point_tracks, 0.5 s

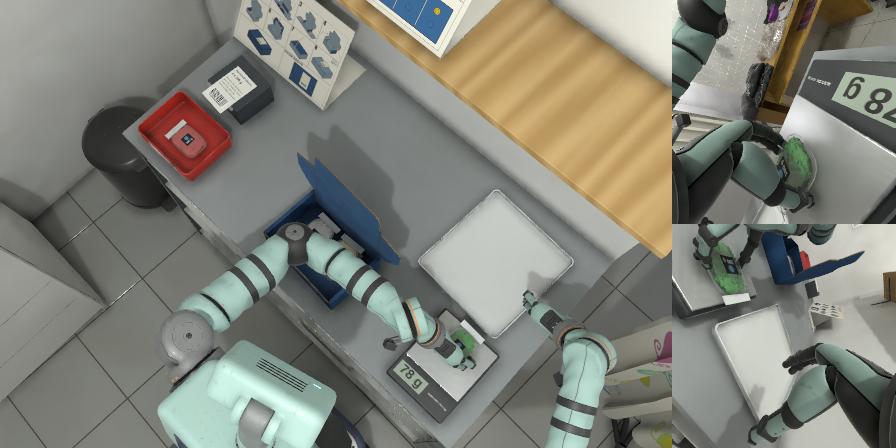R 439 187 1397, 32 -1 95, -72 -65 24, 78, tips 13 -6 104, 18 85 105, 4 85 105. L 257 274 1445, 31 7 95, -69 -67 28, 60, tips 13 -3 105, 18 -76 106, 4 -75 105. Base. Camera 1511, -3 -32 -95
0: (542.1, 320.4, 1.284)
1: (562.4, 327.9, 1.385)
2: (525.3, 296.0, 1.409)
3: (0.013, -0.006, 0.104)
4: (0.018, 0.085, 0.105)
5: (0.004, 0.085, 0.105)
10: (444.4, 355.6, 1.331)
11: (439.5, 335.7, 1.456)
12: (466.7, 362.1, 1.434)
13: (0.013, -0.003, 0.105)
14: (0.018, -0.076, 0.106)
15: (0.004, -0.075, 0.105)
base: (0.000, 0.000, 0.000)

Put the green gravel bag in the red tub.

0: (542.1, 320.3, 1.284)
1: (562.5, 327.9, 1.385)
2: (525.3, 296.0, 1.409)
3: (0.013, -0.007, 0.104)
10: (443.6, 348.3, 1.282)
11: (441.5, 331.4, 1.404)
12: (464.5, 353.5, 1.386)
13: (0.014, -0.023, 0.103)
14: (0.017, -0.064, 0.106)
15: (0.004, -0.068, 0.105)
